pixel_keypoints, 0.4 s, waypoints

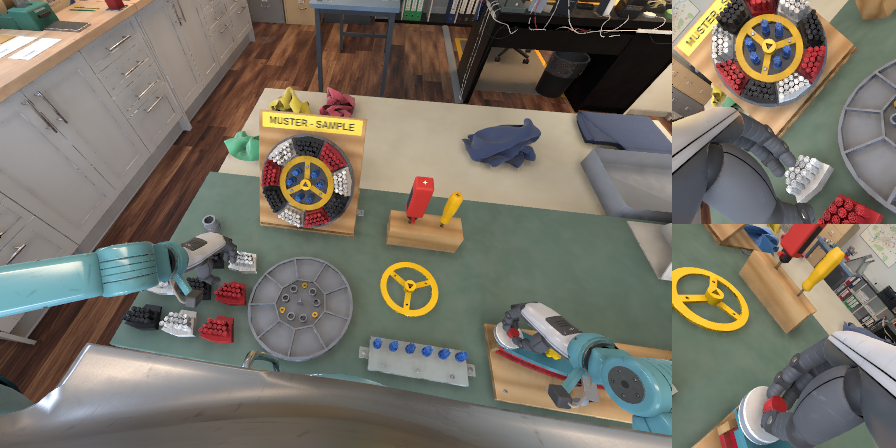R 366 224 565, 0 55 84, -11 -83 54, 11, tips 16 36 123, 24 61 125, 7 61 124. L -249 97 609, 0 57 82, -31 78 -54, 38, tips 15 -20 124, 23 -73 125, 7 -73 125. Base. Camera 681, 0 -58 -82

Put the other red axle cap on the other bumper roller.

R715640505679670510674655499t501507498i499496499m500497499 L365521501t500499500i500499501m500500500 B500501500
